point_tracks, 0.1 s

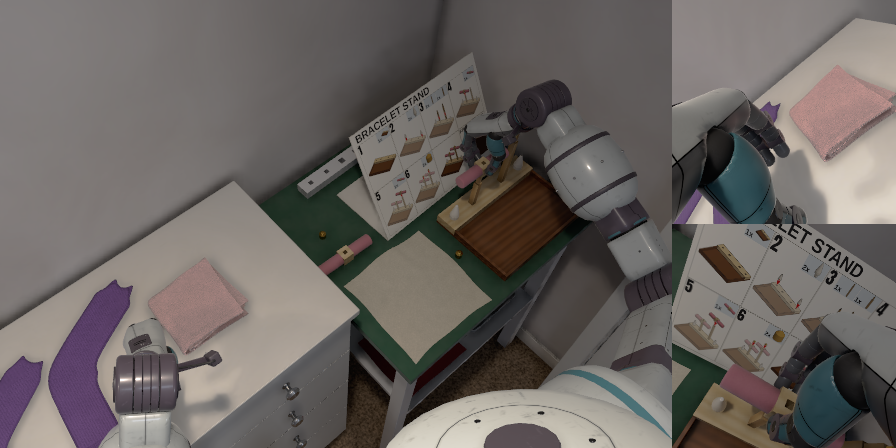R 343 -141 1507, 7 69 72, -64 -52 56, 25, tips 21 35 153, 30 81 154, 5 80 154. L -309 255 1149, 0 55 83, 52 71 -48, 60, tips 21 -18 153, 30 -98 154, 6 -98 154. Base. Camera 1364, 0 -55 -83
0: (485.9, 122.4, 1.420)
1: (488.2, 167.7, 1.495)
2: (473.4, 158.7, 1.520)
3: (0.021, 0.035, 0.153)
4: (0.030, 0.081, 0.154)
5: (0.005, 0.080, 0.154)
10: (146.5, 338.2, 1.049)
11: (172.0, 383.7, 1.130)
12: (154.7, 347.2, 1.168)
13: (0.021, -0.018, 0.153)
14: (0.030, -0.098, 0.154)
15: (0.006, -0.098, 0.154)
base: (0.000, 0.000, 0.000)

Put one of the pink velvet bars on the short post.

0: (486.6, 124.9, 1.420)
1: (485.8, 167.7, 1.501)
2: (475.7, 161.5, 1.517)
3: (0.022, 0.051, 0.149)
4: (0.030, 0.071, 0.152)
5: (0.006, 0.073, 0.152)
10: (146.6, 338.3, 1.049)
11: (172.1, 383.9, 1.130)
12: (154.8, 347.3, 1.168)
